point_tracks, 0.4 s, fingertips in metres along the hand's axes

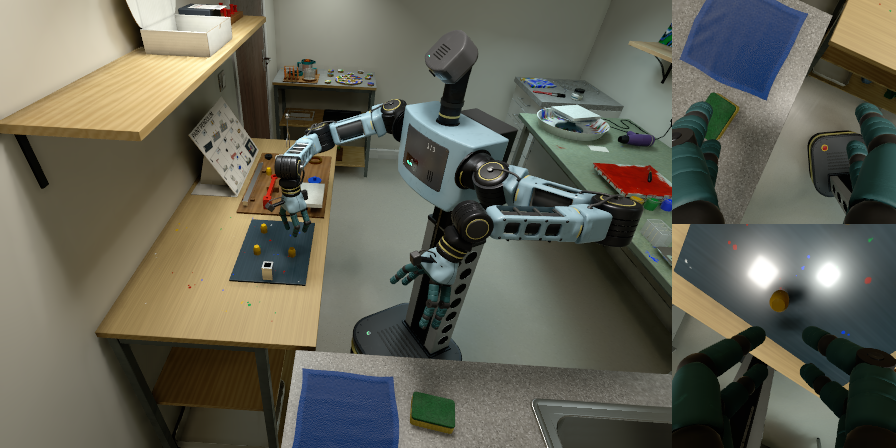R -131 12 1263, 4 81 59, -59 -45 67, 29, tips 19 -23 131, 19 23 131, -19 22 131, -19 -22 131. L 176 170 863, -43 80 42, -35 -58 73, 112, tips 19 66 131, 19 -66 131, -19 -66 131, -19 66 131. Base. Camera 886, 4 -80 -60
0: (291.0, 195.4, 1.193)
1: (298.8, 230.1, 1.247)
2: (291.0, 223.2, 1.279)
3 thumb: (0.019, -0.023, 0.131)
4 index: (0.019, 0.023, 0.131)
5 middle: (-0.019, 0.022, 0.131)
6 ring: (-0.019, -0.022, 0.131)
10: (443.1, 258.4, 0.812)
11: (399.6, 278.9, 0.911)
12: (429.4, 321.9, 0.814)
13 thumb: (0.019, 0.066, 0.131)
14 index: (0.019, -0.066, 0.131)
15 middle: (-0.019, -0.066, 0.131)
16 ring: (-0.019, 0.066, 0.131)
base: (0.000, 0.000, 0.000)

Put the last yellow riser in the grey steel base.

0: (290.6, 193.4, 1.200)
1: (298.4, 228.2, 1.253)
2: (290.7, 221.4, 1.286)
3 thumb: (0.019, -0.022, 0.132)
5 middle: (-0.019, 0.023, 0.131)
6 ring: (-0.019, -0.023, 0.131)
10: (441.6, 253.6, 0.817)
11: (398.6, 274.9, 0.916)
12: (428.1, 316.8, 0.819)
base: (-0.038, -0.075, -0.156)
